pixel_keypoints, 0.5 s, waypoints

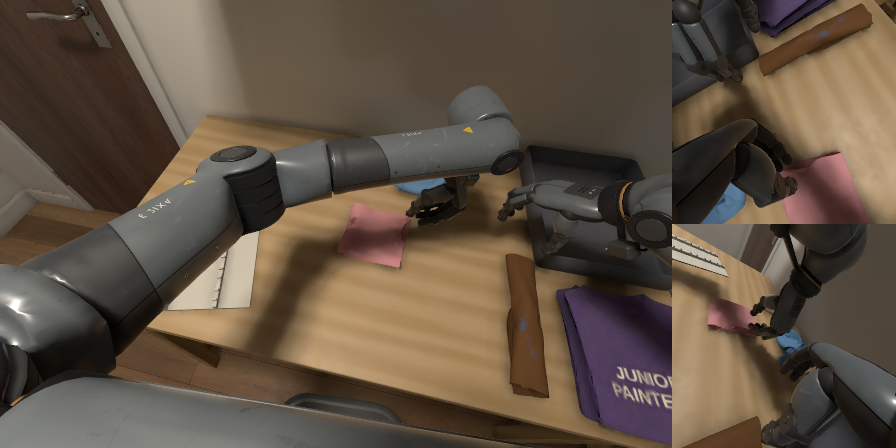R 351 10 563, -1 54 84, -53 -71 46, 72, tips 17 3 124, 28 91 125, 6 91 125, -17 91 121. L 167 -18 623, -64 46 62, -77 -36 -53, 16, tips 17 -30 124, 25 -63 124, 6 -63 124, -14 -63 121. Base. Head 8 55. Camera 580, 0 -57 -82

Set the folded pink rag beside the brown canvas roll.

R732444500709534503671483498t500500500i500500500m500500500r500500500 L627425492566470488584484503t500512500i501488500m500488500r499489500 B500500499
